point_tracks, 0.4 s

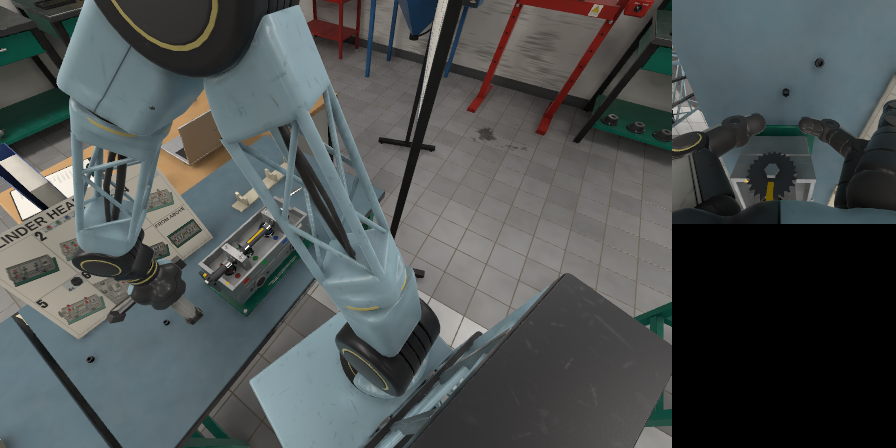R -375 202 713, 4 59 81, -79 -48 38, 40, tips 0 -35 159, 30 125 157, 0 29 160, -30 124 157. Base. Camera 779, 0 -61 -79
0: (159.0, 283.8, 0.616)
1: (191.9, 311.0, 0.701)
2: (177.7, 296.7, 0.724)
3: (0.000, -0.035, 0.159)
4: (0.030, 0.125, 0.157)
5: (0.000, 0.029, 0.160)
6: (-0.030, 0.124, 0.157)
base: (0.000, 0.000, 0.000)

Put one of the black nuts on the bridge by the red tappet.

0: (168.3, 291.7, 0.647)
1: (194.9, 316.4, 0.733)
2: (184.6, 305.7, 0.750)
3: (0.000, -0.028, 0.158)
4: (0.030, 0.124, 0.157)
5: (0.000, 0.020, 0.160)
6: (-0.030, 0.124, 0.158)
